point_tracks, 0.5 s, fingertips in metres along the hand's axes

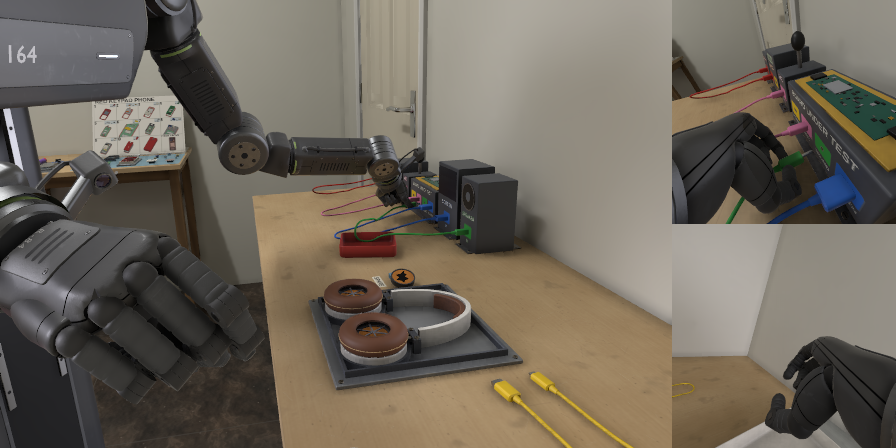R -49 70 251, 69 69 22, 55 -30 -78, 10, tips 14 23 91, 15 56 91, 5 36 62, -8 34 56, -18 33 50. L 174 -38 1212, 52 78 35, 22 27 -94, 2, tips 16 -27 91, 15 -47 92, 6 -38 55, -8 -35 49, -18 -35 44. Base. Camera 343, -4 -96 -29
0: (39.7, 195.5, 0.224)
1: (225.7, 365.8, 0.263)
2: (250.3, 360.5, 0.239)
3 thumb: (0.014, 0.023, 0.091)
4 index: (0.015, 0.056, 0.091)
5 middle: (0.005, 0.036, 0.062)
6 ring: (-0.008, 0.034, 0.056)
7 little: (-0.018, 0.033, 0.050)
10: (382.8, 166.4, 1.170)
11: (408.7, 208.3, 1.201)
12: (405.4, 206.1, 1.222)
13 thumb: (0.016, -0.027, 0.091)
14 index: (0.015, -0.047, 0.092)
15 middle: (0.006, -0.038, 0.055)
16 ring: (-0.008, -0.035, 0.049)
17 little: (-0.018, -0.035, 0.044)
base: (0.000, 0.000, 0.000)

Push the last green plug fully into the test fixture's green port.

0: (39.4, 195.4, 0.224)
1: (225.5, 365.6, 0.263)
2: (250.1, 360.3, 0.239)
4 index: (0.014, 0.056, 0.092)
10: (384.2, 166.0, 1.173)
11: (409.9, 208.0, 1.203)
12: (407.3, 206.0, 1.222)
13 thumb: (0.017, -0.042, 0.082)
14 index: (0.018, -0.034, 0.083)
17 little: (-0.017, -0.035, 0.045)
